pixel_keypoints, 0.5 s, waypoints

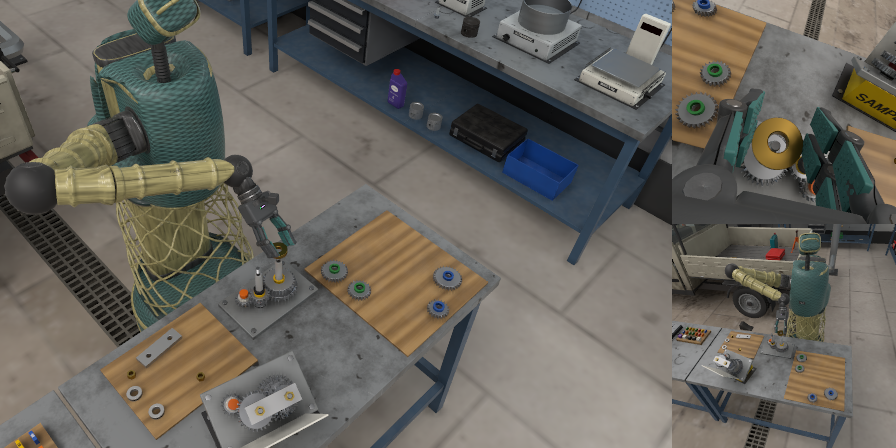R -152 59 1648, 48 86 20, -69 50 -52, 50. Base. Camera 1455, 5 -69 -72

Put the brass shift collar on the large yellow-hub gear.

R421495524450542522436559525 B500500500
